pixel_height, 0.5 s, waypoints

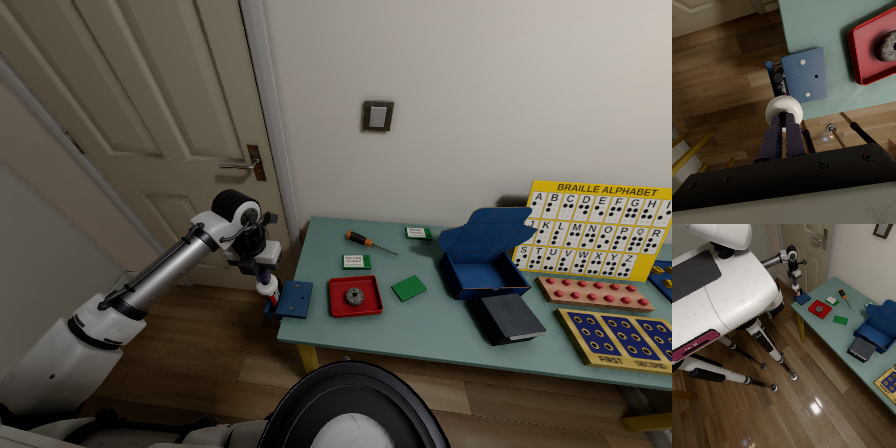R -183 494 312, 0 100 0, 99 0 -12, 7. Base. Camera 651, 0 70 71, 100 0 0

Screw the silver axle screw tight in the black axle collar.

R263277156500494500515 B500500500
